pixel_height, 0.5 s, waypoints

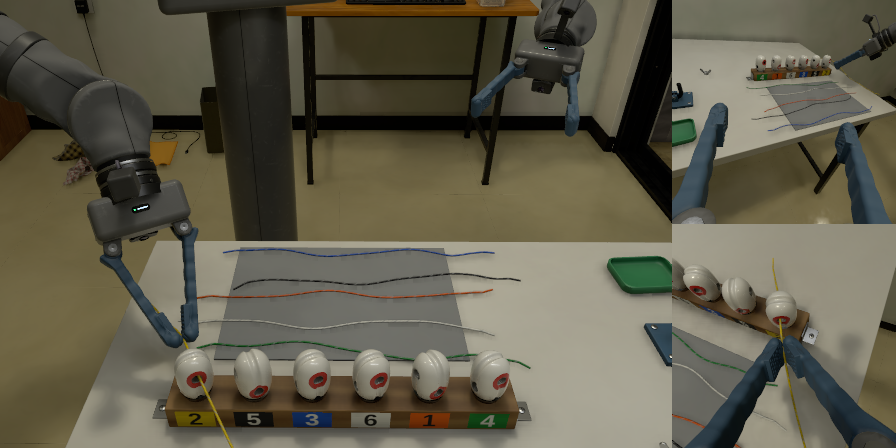R -170 456 445, 33 75 -57, -87 0 -50, 0. L 276 359 795, -46 27 -84, -88 0 48, 124. Camera 520, 0 57 82, 100 0 0

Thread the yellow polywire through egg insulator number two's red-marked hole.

R183339069502505501500 L522113161500500500500
